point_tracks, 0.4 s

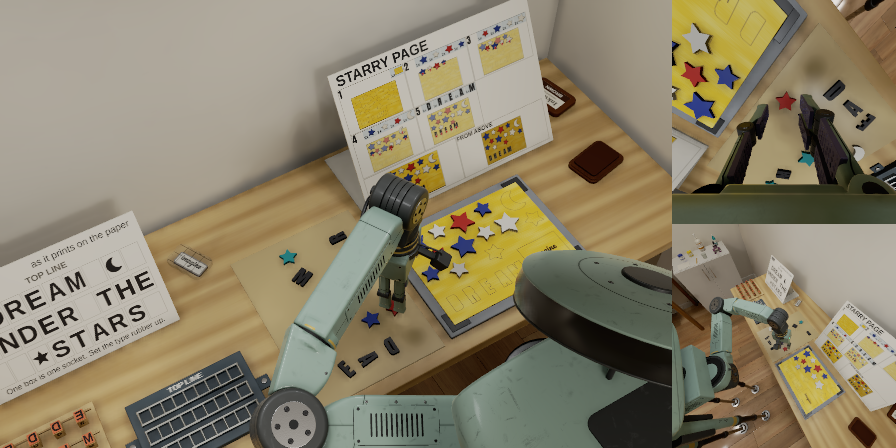R 105 112 1450, 5 59 80, -36 76 -54, 40. Base. Camera 2147, -5 -60 -80
0: (397.1, 249.0, 1.354)
1: (402.2, 275.0, 1.466)
2: (390.8, 303.2, 1.434)
base: (0.000, 0.000, 0.000)

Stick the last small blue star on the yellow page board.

0: (370.0, 266.9, 1.353)
1: (374.4, 291.0, 1.467)
2: (367.3, 320.7, 1.433)
